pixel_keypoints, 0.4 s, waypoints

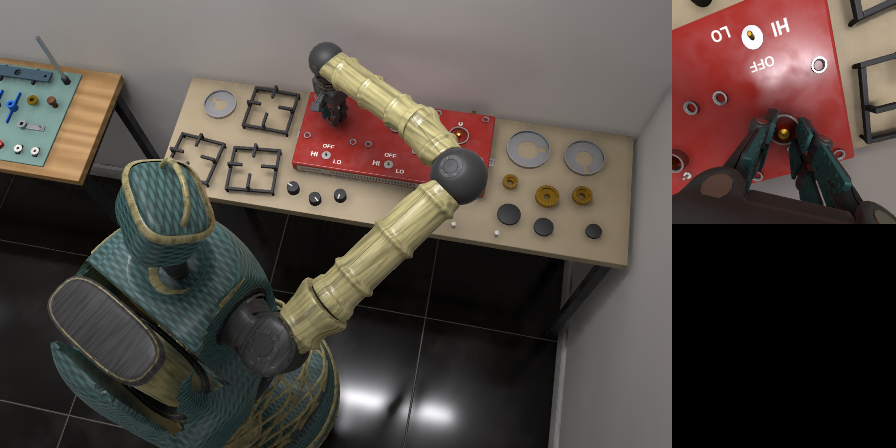R -5 -301 1869, 8 41 91, -68 -64 35, 26. Base. Camera 2482, -8 -41 -91

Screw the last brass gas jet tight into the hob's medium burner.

R494295500506333504489334496 B500500500
